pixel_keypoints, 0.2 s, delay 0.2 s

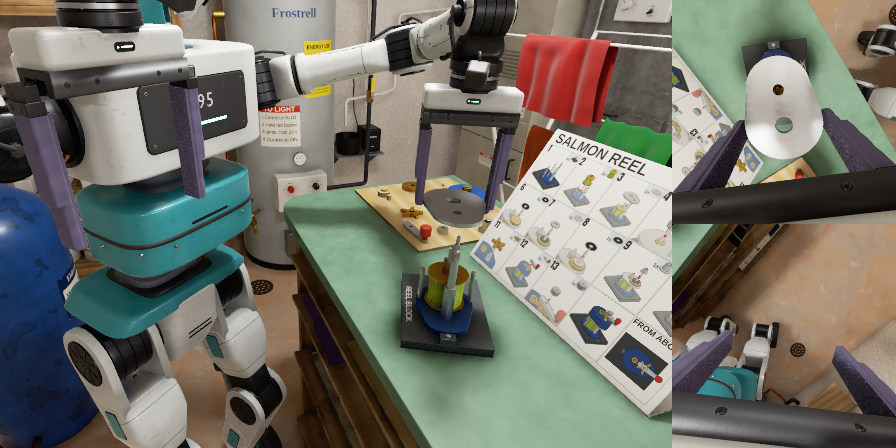R -196 -17 437, -1 89 45, -53 38 -76, 128. L 183 -40 672, -3 89 46, -99 -8 9, 95. Base. Camera 476, 1 -89 -45

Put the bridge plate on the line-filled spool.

R280289500361440500233518500 L632361483586473484654480482 B500500500
